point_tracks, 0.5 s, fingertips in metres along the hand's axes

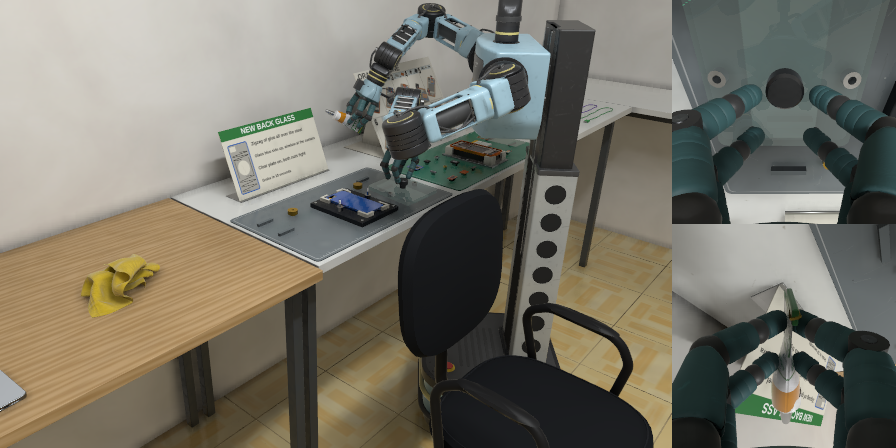R 55 -317 1925, -46 84 28, 29 44 -85, 0, tips 18 -4 129, 19 9 129, -19 13 129, -19 -11 130. L 180 -141 1788, -6 88 47, -69 31 -66, 32, tips 18 25 130, 19 -23 131, -19 -23 131, -19 24 130. Base. Camera 685, 0 -90 -43
0: (371.3, 85.6, 1.892)
1: (351.9, 119.7, 1.934)
2: (353.9, 121.6, 1.917)
3 thumb: (0.018, -0.004, 0.129)
4 index: (0.019, 0.009, 0.129)
5 middle: (-0.019, 0.013, 0.129)
6 ring: (-0.019, -0.011, 0.130)
10: (402.3, 134.4, 1.731)
11: (391.9, 176.2, 1.771)
12: (403.3, 171.6, 1.805)
13 thumb: (0.018, 0.025, 0.130)
14 index: (0.019, -0.023, 0.131)
15 middle: (-0.019, -0.023, 0.131)
16 ring: (-0.019, 0.024, 0.130)
base: (0.000, 0.000, 0.000)

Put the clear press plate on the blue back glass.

0: (371.3, 85.5, 1.892)
1: (351.9, 119.6, 1.934)
2: (353.9, 121.6, 1.917)
3 thumb: (0.018, 0.005, 0.124)
4 index: (0.020, -0.008, 0.121)
5 middle: (-0.018, -0.005, 0.120)
6 ring: (-0.018, 0.007, 0.121)
10: (401.7, 140.7, 1.739)
11: (391.3, 182.1, 1.779)
12: (402.5, 177.4, 1.813)
13 thumb: (0.018, 0.023, 0.131)
14 index: (0.019, -0.022, 0.131)
15 middle: (-0.019, -0.022, 0.131)
16 ring: (-0.019, 0.022, 0.131)
